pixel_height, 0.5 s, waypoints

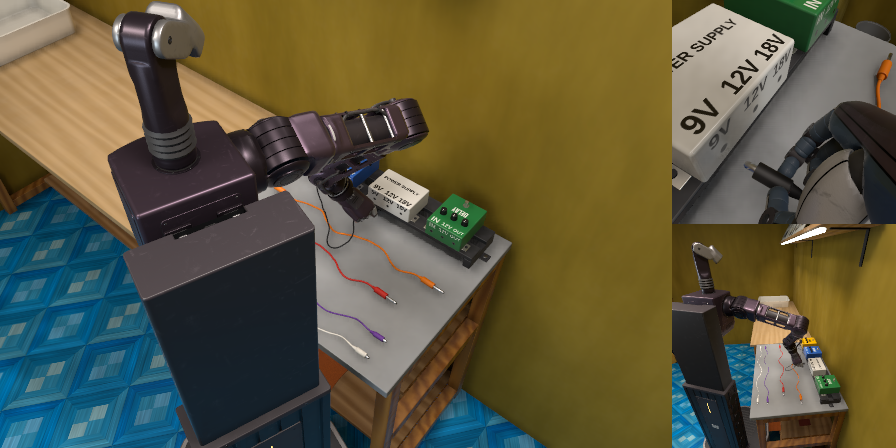R 72 1083 1053, 6 87 48, 81 24 -54, 2, tips 15 28 90, 15 48 92, 6 38 54, -8 36 48, -19 35 44. Base. Camera 1136, 0 73 68, 100 0 0

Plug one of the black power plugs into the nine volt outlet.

R367205053500501501498t501505498i501495498m500500500r500500499l501500500
